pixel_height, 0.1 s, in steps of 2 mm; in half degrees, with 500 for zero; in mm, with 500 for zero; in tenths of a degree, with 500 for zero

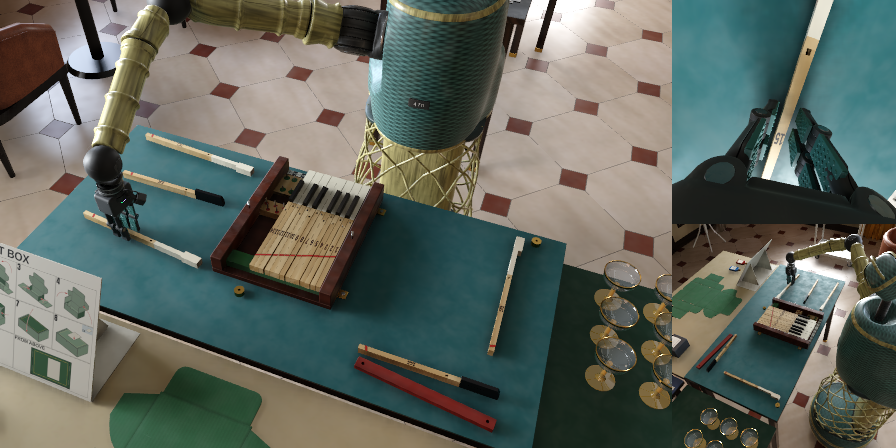R -537 1221 1116, 0 100 1, -45 1 -89, 26. Base. Camera 2050, 2 73 68, 100 -2 0

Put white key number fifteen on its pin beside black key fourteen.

R124227415500501500474 B500500500
